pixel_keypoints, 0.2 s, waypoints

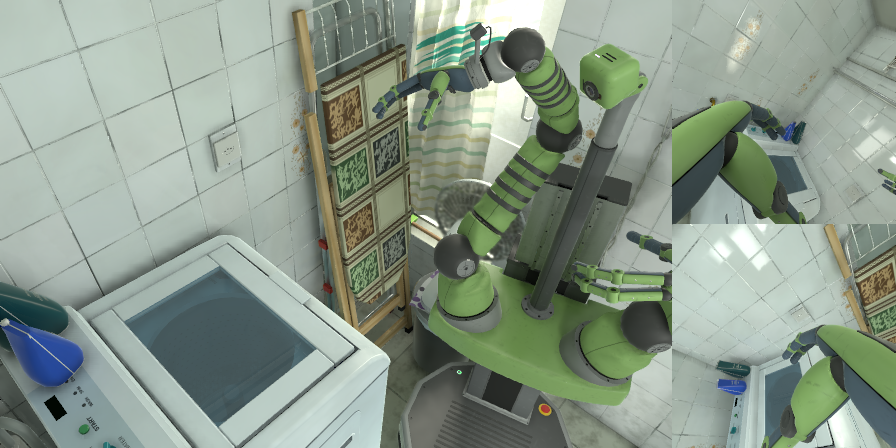R 124 -205 1022, -69 72 -10, -50 -37 79, 118, tips 15 -28 141, 23 110 144, 6 110 144. L 399 44 774, -58 -25 78, 80 -36 48, 118, tips 15 27 141, 23 -110 144, 6 -110 144. Camera 2201, -1 -72 -69

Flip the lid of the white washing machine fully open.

R582304557570374550529365549 L857583500795516500743570500
